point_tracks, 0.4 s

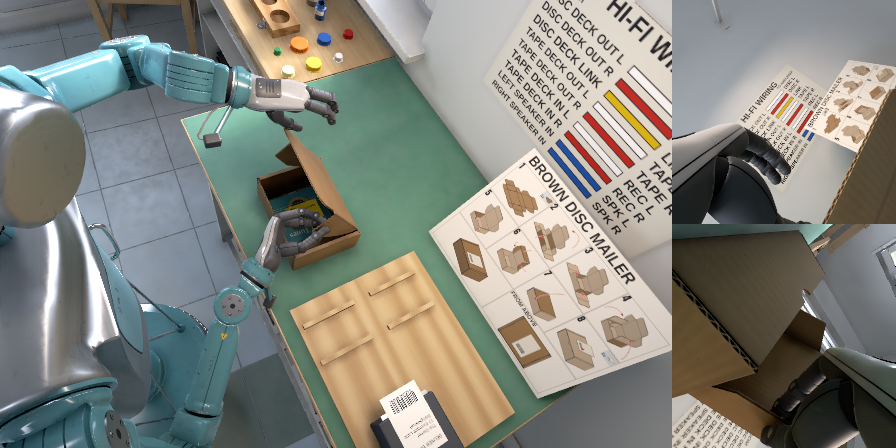R -30 -1 817, 96 -29 3, -28 -91 29, 0, tips 16 32 124, 21 44 123, 5 46 124. L -41 -185 762, 45 20 87, -89 16 42, 53, tips 15 -13 124, 21 -81 125, 4 -81 125. Base. Camera 1660, 14 -43 -89
0: (260.2, 240.4, 0.814)
1: (321.0, 227.2, 0.814)
2: (318.1, 217.7, 0.820)
3: (0.016, 0.032, 0.124)
4: (0.021, 0.044, 0.123)
5: (0.005, 0.046, 0.124)
10: (274.5, 89.1, 0.657)
11: (295.1, 125.8, 0.777)
12: (330.2, 115.4, 0.747)
13: (0.015, -0.013, 0.124)
14: (0.021, -0.081, 0.125)
15: (0.004, -0.081, 0.125)
base: (0.000, 0.000, 0.000)

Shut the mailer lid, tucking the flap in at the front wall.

0: (260.8, 240.4, 0.816)
1: (321.5, 227.4, 0.816)
2: (318.7, 218.0, 0.822)
3: (0.022, 0.051, 0.118)
4: (0.019, 0.034, 0.118)
5: (0.005, 0.042, 0.123)
10: (294.7, 122.0, 0.625)
11: (306.4, 165.0, 0.741)
12: (345.7, 148.4, 0.721)
13: (0.015, -0.011, 0.124)
14: (0.021, -0.082, 0.125)
15: (0.004, -0.082, 0.125)
